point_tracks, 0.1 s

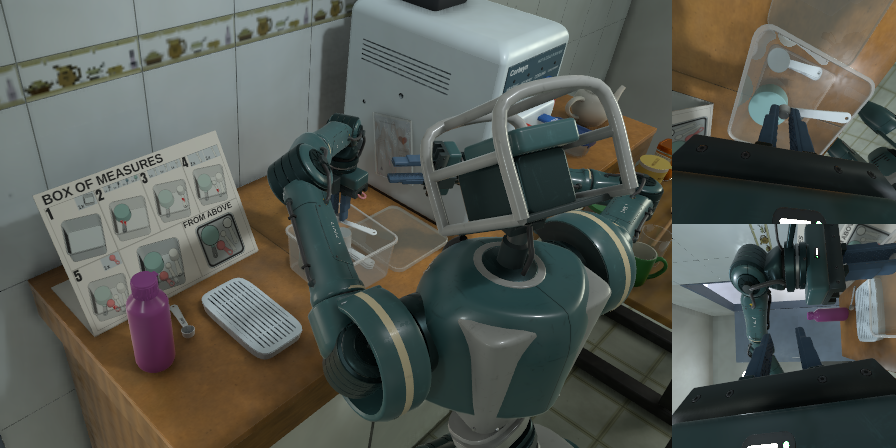R 121 -109 1257, -96 4 -26, -16 70 69, 32. L 7 -25 1393, -5 80 60, 80 40 -46, 15. Base. Camera 956, 6 -80 -59
0: (449.9, 167.8, 1.288)
1: (398.2, 158.9, 1.239)
2: (392.4, 178.7, 1.275)
10: (340.8, 166.0, 1.320)
11: (344.3, 214.9, 1.385)
12: (331.6, 208.7, 1.401)
base: (0.000, 0.000, 0.000)

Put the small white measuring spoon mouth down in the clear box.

0: (449.9, 167.8, 1.288)
1: (398.1, 158.9, 1.239)
2: (392.4, 178.8, 1.275)
10: (345.5, 168.3, 1.329)
11: (346.2, 216.6, 1.394)
12: (336.2, 211.5, 1.407)
